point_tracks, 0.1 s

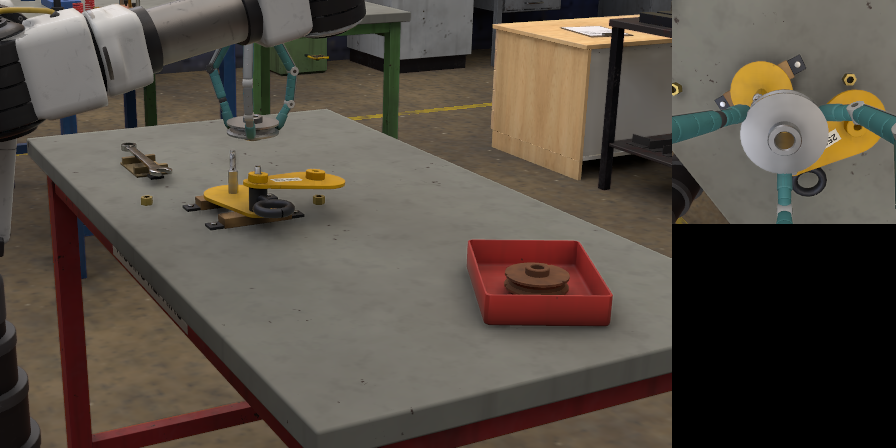R -128 -151 1674, -1 95 31, 86 16 -48, 68, tips 0 -41 198, 35 21 199, -34 20 199. Base. Camera 516, 1 -95 -31
0: (250.0, 45.7, 1.637)
1: (228.0, 120.7, 1.695)
2: (275.5, 127.6, 1.653)
3: (0.000, -0.041, 0.198)
4: (0.035, 0.021, 0.199)
5: (-0.034, 0.020, 0.199)
base: (0.000, 0.000, 0.000)

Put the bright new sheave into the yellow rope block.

0: (232.6, 46.6, 1.651)
1: (214.9, 121.4, 1.706)
2: (254.0, 127.3, 1.671)
3: (0.000, -0.014, 0.192)
4: (0.001, 0.000, 0.189)
5: (0.001, 0.001, 0.188)
